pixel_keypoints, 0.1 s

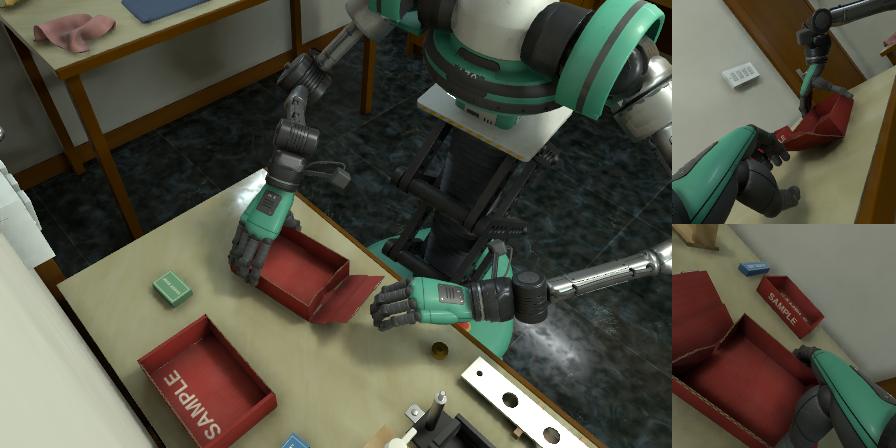R -111 57 968, -1 67 75, -52 63 -58, 96, tips 15 -25 116, 21 120 115, 4 117 118, -12 114 118, -29 114 96. L 91 149 877, -63 49 60, 78 44 45, 36, tips 15 -21 124, 21 -72 125, 4 -73 125, -12 -73 121, -27 -75 109. Base. Camera 794, 1 -66 -75

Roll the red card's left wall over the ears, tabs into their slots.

R434480503457515502420579503t500500500i500497502m500500499r500497501l500500500 L607587500566642501539623499t500500500i501500500m500499500r500500500l500500500 B500500500
